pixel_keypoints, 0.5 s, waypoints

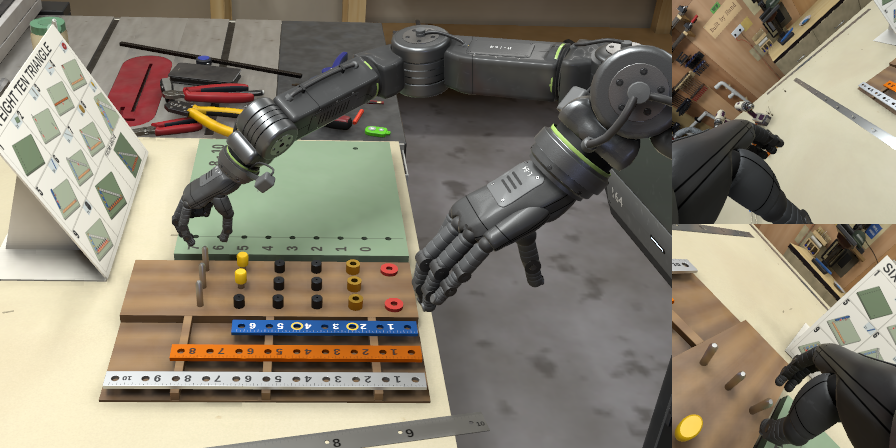R -200 19 1339, -3 84 55, -99 4 -11, 37, tips 13 14 105, 20 63 106, 5 65 105, -8 34 56, -18 33 50. L 122 48 737, -3 84 54, 98 -7 16, 81, tips 13 10 103, 18 -89 104, 3 -90 105, -11 -90 102, -24 -88 86. Base. Camera 829, 3 -84 -54

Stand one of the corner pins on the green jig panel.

R365421502380520501357522503t501511498i500492499m500492500r500500499l500500500 L661397500698575500586590500 B500500500
